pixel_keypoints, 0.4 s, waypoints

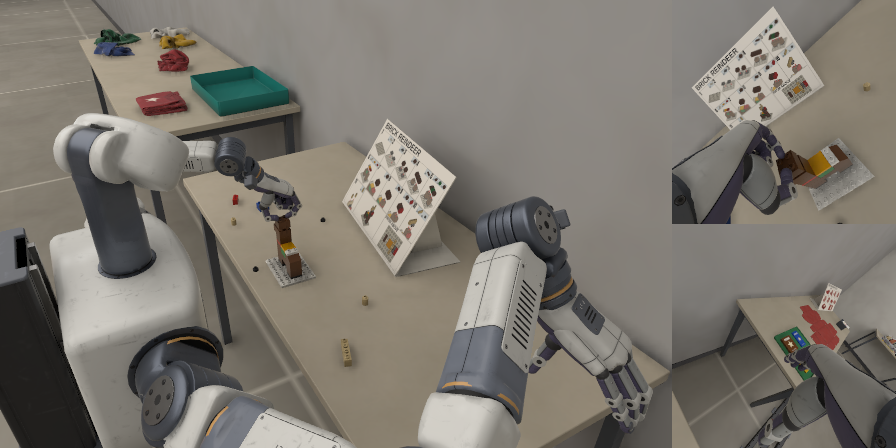R 302 201 660, 2 85 53, 80 30 -52, 96, tips 15 -12 123, 21 106 124, 4 106 125, -13 107 122, -28 104 102. L -138 -11 1380, 4 85 53, -92 23 -30, 8, tips 18 -30 106, 18 -61 108, 7 -44 64, -10 -42 57, -22 -42 51. Base. Camera 853, -2 -85 -53

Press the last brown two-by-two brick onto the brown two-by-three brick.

R764630500 L442435503443497504450495502t499498499i501505497m500500500r500500499l500500500
